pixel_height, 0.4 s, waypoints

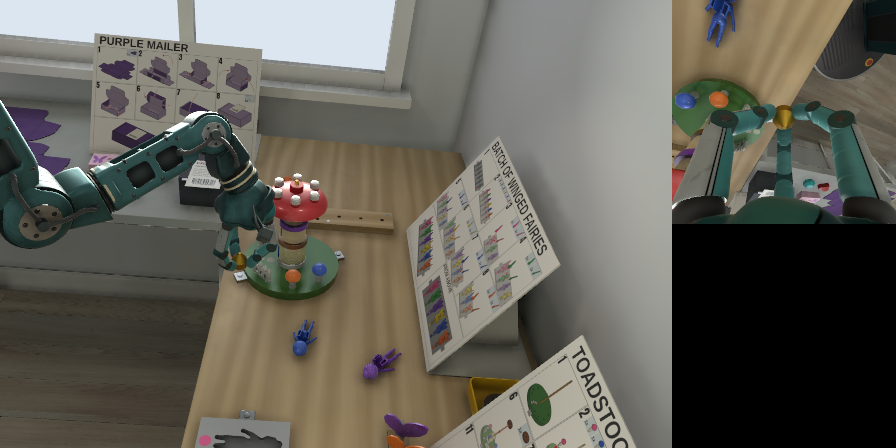R -105 659 800, -8 100 0, -99 -8 7, 22, tips 0 -19 152, 17 10 151, -16 9 152. Base. Camera 785, 6 58 81, 100 -10 0

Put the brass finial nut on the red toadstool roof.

R239242160500499499485t500514493i482490490m518490490 B500500500
